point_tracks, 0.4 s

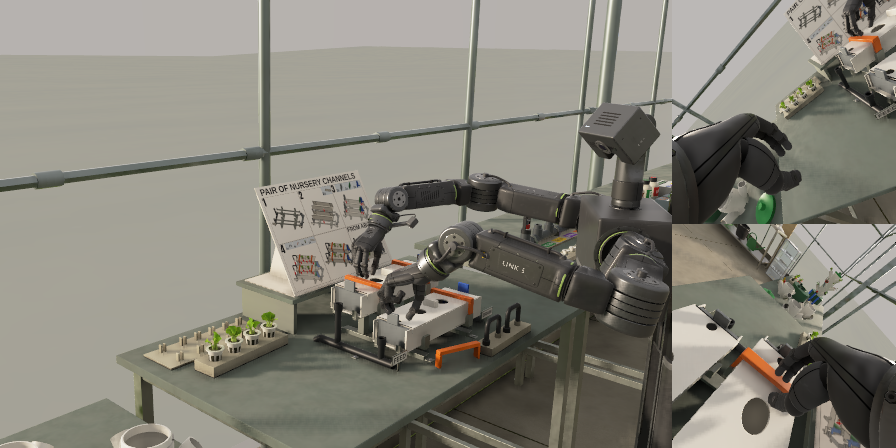R 84 124 1809, -3 97 23, -66 15 -73, 21, tips 12 23 104, 20 56 105, 5 56 105, -9 35 53, -19 34 47. L 123 168 1365, -14 94 31, 85 27 -45, 27, tips 13 -20 104, 20 -59 105, 6 -59 105, -8 -34 55, -18 -33 50. Base. Camera 1545, 2 -97 -24
0: (369.9, 225.8, 1.782)
1: (372.7, 270.0, 1.824)
2: (362.7, 273.1, 1.794)
3: (0.012, 0.023, 0.104)
4: (0.020, 0.056, 0.105)
5: (0.005, 0.056, 0.105)
6: (-0.009, 0.035, 0.053)
7: (-0.019, 0.034, 0.047)
10: (409.8, 252.3, 1.328)
11: (409.9, 314.3, 1.354)
12: (388.3, 306.2, 1.375)
13: (0.013, -0.020, 0.104)
14: (0.020, -0.059, 0.105)
15: (0.006, -0.059, 0.105)
16: (-0.008, -0.034, 0.055)
17: (-0.018, -0.033, 0.050)
base: (0.000, 0.000, 0.000)

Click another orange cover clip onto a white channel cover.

0: (369.9, 233.7, 1.787)
1: (372.9, 277.6, 1.829)
2: (362.8, 280.9, 1.799)
5: (0.005, 0.055, 0.105)
6: (-0.008, 0.034, 0.054)
7: (-0.018, 0.034, 0.049)
10: (410.0, 252.5, 1.327)
11: (410.2, 314.5, 1.353)
12: (388.3, 306.4, 1.375)
14: (0.020, -0.060, 0.105)
15: (0.006, -0.060, 0.105)
16: (-0.008, -0.034, 0.056)
17: (-0.017, -0.033, 0.050)
base: (0.000, 0.000, 0.001)
